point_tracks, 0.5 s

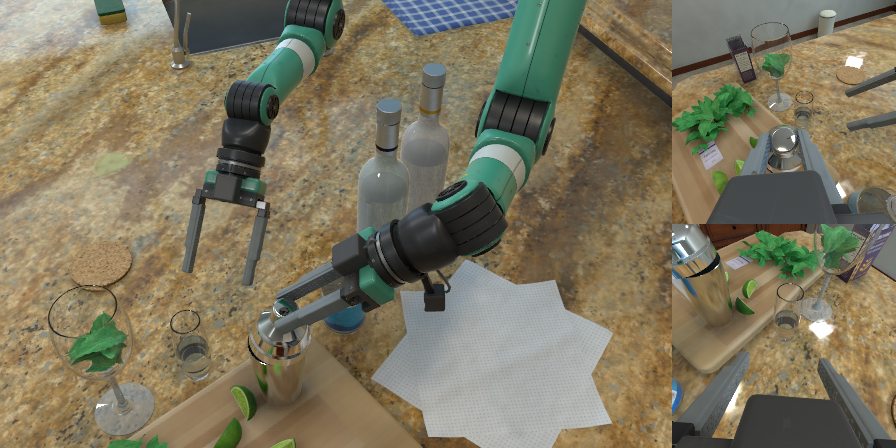R -168 66 976, -20 98 -2, -96 -19 19, 80. L -57 100 800, -78 43 44, 0 -72 70, 31. Base. Camera 845, 0 -70 -71
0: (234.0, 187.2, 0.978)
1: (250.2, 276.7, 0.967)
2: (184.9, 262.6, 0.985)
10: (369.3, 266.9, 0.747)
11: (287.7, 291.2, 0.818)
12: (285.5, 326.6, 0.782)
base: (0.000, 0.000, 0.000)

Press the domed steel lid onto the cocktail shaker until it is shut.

0: (234.0, 187.3, 0.979)
1: (250.3, 276.8, 0.967)
2: (185.0, 262.7, 0.986)
10: (351.3, 263.3, 0.744)
11: (277.3, 303.7, 0.810)
12: (276.3, 317.5, 0.796)
